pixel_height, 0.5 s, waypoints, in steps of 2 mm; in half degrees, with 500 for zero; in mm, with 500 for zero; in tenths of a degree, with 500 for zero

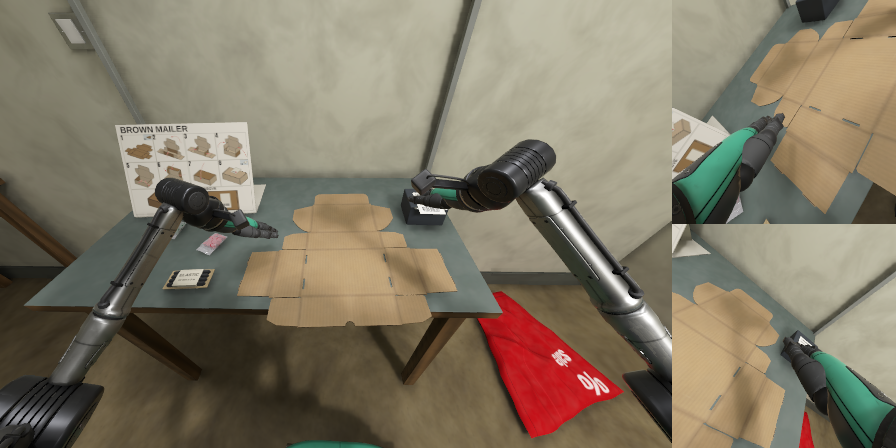R 206 330 353, 0 100 -1, 2 1 100, 28, tips 56 104 75, 26 141 100, 4 153 102, -18 145 98, -39 121 88. L -220 424 363, -8 98 -20, -40 -21 -89, 30, tips 55 -104 75, 26 -143 97, 4 -153 102, -17 -142 101, -40 -121 88. Base. Camera 1298, 0 66 75, 100 1 0

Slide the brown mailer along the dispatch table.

R444254437476445494500i500503496m500501500r500500500l500502497 L247255437i500500500m500500500r499497495l499497496 B500500500
